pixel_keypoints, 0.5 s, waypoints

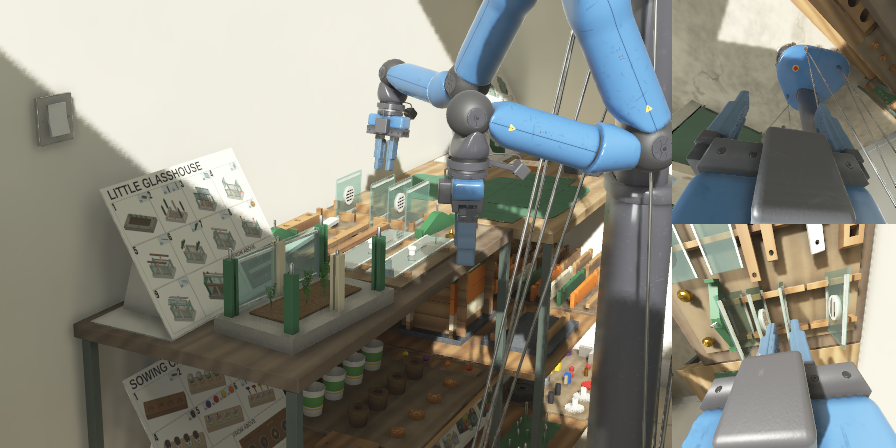R 119 -146 2605, -11 99 13, -87 -16 46, 20. L 211 40 1735, -1 96 28, 8 -28 96, 94. Base. Camera 734, 1 -96 -28

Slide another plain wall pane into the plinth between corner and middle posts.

R551363505553437506539433506 L629429500 B500500500
